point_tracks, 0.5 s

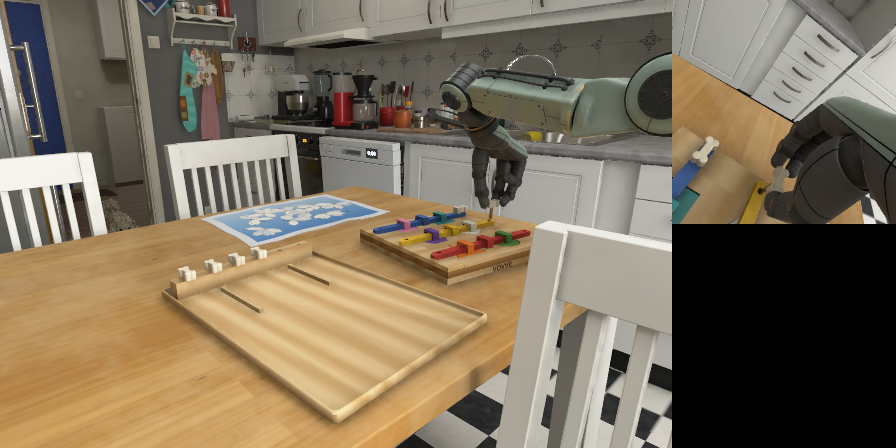R 336 -55 971, 2 96 28, 86 -16 48, 26, tips 19 33 148, 31 79 150, 8 79 150, -13 51 67. Camera 321, -2 -96 -28
0: (496.1, 141.0, 0.937)
1: (483.7, 198.9, 0.960)
2: (498.8, 196.1, 0.982)
3: (0.019, 0.033, 0.148)
4: (0.031, 0.079, 0.150)
5: (0.008, 0.079, 0.150)
6: (-0.013, 0.051, 0.067)

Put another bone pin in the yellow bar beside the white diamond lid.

0: (492.4, 144.2, 0.939)
1: (483.9, 201.4, 0.967)
2: (494.6, 199.0, 0.981)
3: (0.021, 0.042, 0.146)
4: (0.030, 0.072, 0.148)
5: (0.008, 0.075, 0.148)
